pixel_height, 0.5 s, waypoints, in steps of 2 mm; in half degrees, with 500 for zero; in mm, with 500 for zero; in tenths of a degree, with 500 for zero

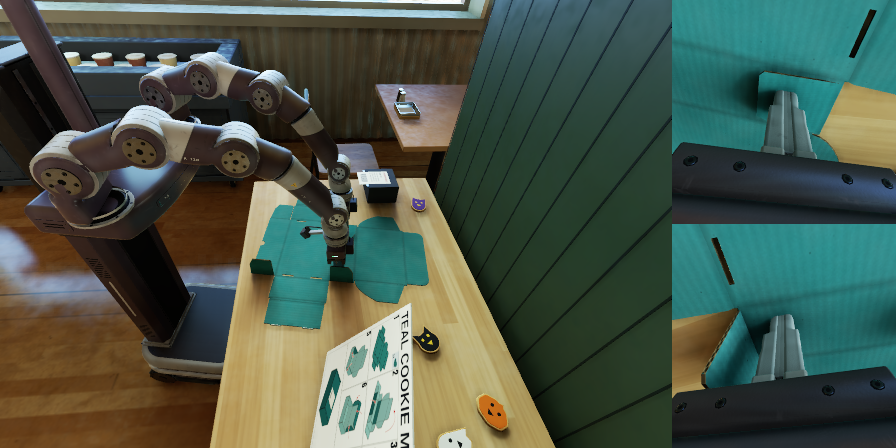R 35 749 592, 10 99 -1, 8 1 100, 0. L 53 742 747, 12 98 -14, 10 13 99, 0. Base. Camera 1545, 2 69 72, 100 -3 0

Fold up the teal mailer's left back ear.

R338268395500500500501 L345209425506499500501 B500500500
